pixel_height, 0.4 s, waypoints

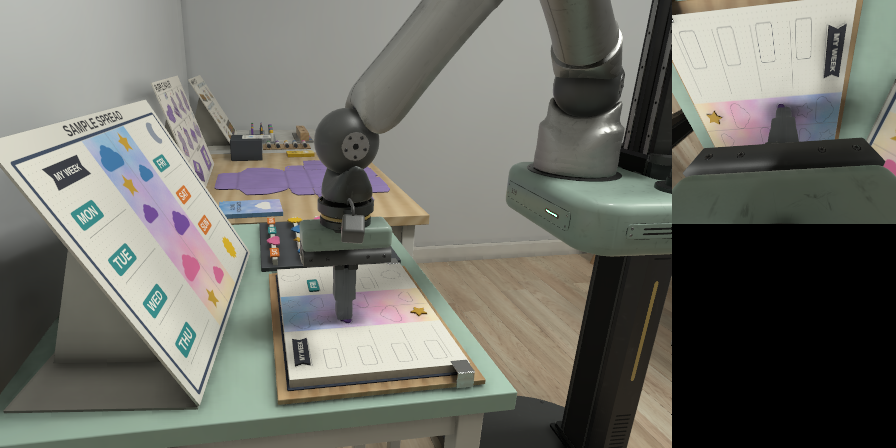R 14 320 575, 0 100 0, -99 0 -16, 0. Base. Camera 356, 0 33 94, 100 -1 0

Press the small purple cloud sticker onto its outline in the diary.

R343292051500500500525 B500499500
